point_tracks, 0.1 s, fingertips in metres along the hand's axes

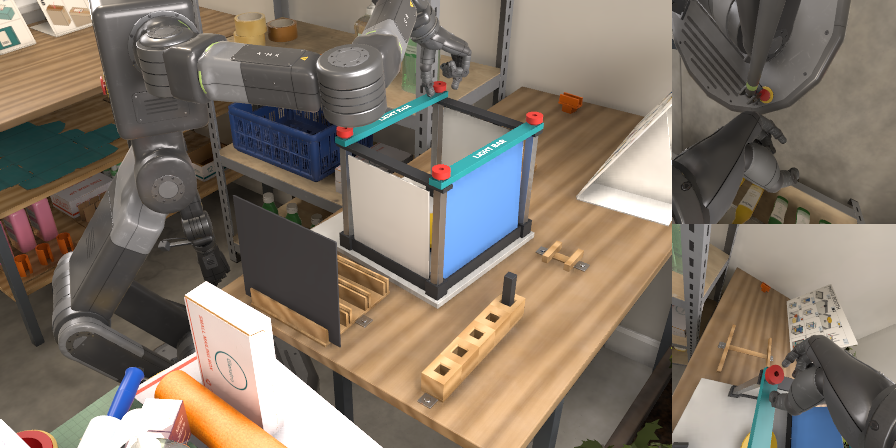R 210 -271 1391, 6 83 55, 87 -31 38, 26, tips 15 19 124, 15 76 125, 6 43 74, -10 40 66, -22 39 59. L -361 139 2050, -7 16 98, -33 -93 13, 27, tips 15 -17 124, 15 -76 126, 7 -44 74, -10 -40 66, -21 -39 59. Base. Camera 1629, -5 -83 -56
0: (443.3, 25.2, 1.325)
1: (432.2, 88.2, 1.382)
2: (451.3, 82.7, 1.400)
3 thumb: (0.015, 0.019, 0.124)
4 index: (0.015, 0.076, 0.125)
5 middle: (0.006, 0.043, 0.074)
6 ring: (-0.010, 0.040, 0.066)
7 little: (-0.022, 0.039, 0.059)
10: (206.2, 266.8, 1.932)
11: (208.3, 263.2, 2.053)
12: (213.3, 278.5, 2.047)
13 thumb: (0.015, -0.017, 0.124)
14 index: (0.015, -0.076, 0.126)
15 middle: (0.007, -0.044, 0.074)
16 ring: (-0.010, -0.040, 0.066)
17 little: (-0.021, -0.039, 0.059)
base: (0.000, 0.000, 0.000)

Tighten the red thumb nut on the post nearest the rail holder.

0: (442.3, 21.8, 1.325)
1: (431.4, 84.9, 1.382)
2: (450.1, 79.4, 1.399)
3 thumb: (0.014, 0.019, 0.124)
7 little: (-0.021, 0.040, 0.059)
10: (206.2, 266.7, 1.932)
11: (208.3, 263.2, 2.053)
12: (213.3, 278.5, 2.047)
14 index: (0.015, -0.075, 0.126)
16 ring: (-0.010, -0.040, 0.065)
